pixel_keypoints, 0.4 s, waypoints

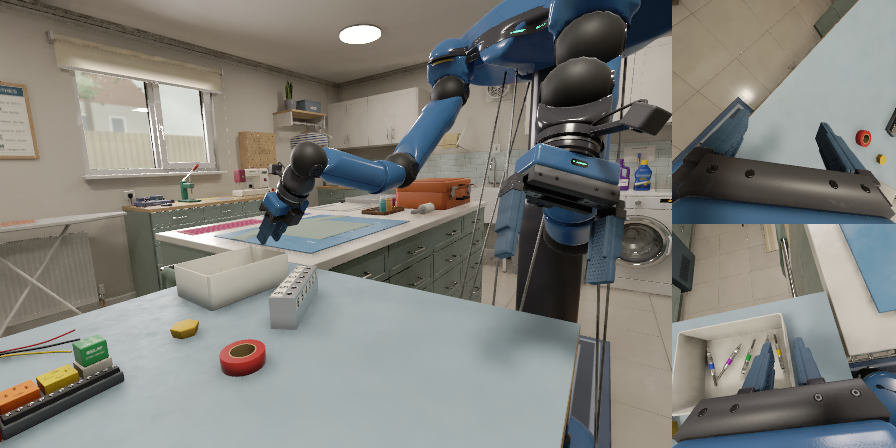R -159 28 788, -47 71 53, 64 -15 76, 30. L 239 39 365, -28 93 -23, -96 -27 6, 94. Camera 256, -4 -99 -17

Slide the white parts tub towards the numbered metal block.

R452463501 L727413502
